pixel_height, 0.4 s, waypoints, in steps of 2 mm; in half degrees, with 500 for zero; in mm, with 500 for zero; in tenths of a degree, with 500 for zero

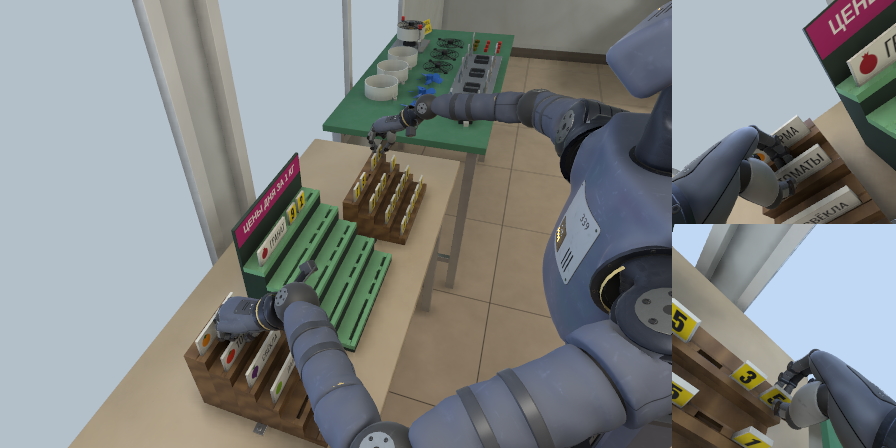R 107 778 1290, -16 97 18, -92 -21 32, 10, tips 15 34 124, 23 59 125, 6 58 125, -10 40 66, -21 39 60. L -221 747 559, -22 97 9, 91 24 -35, 18, tips 15 -30 124, 24 -63 125, 6 -64 126, -10 -40 66, -22 -39 60. Base. Camera 1729, -3 64 76, 100 4 0

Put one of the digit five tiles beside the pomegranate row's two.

R378147478498501494490t500503500i500493500m500494500r500500500l500501499 L240332491500500500499t500500500i500500500m500500500r500500500l500500500 B500500500
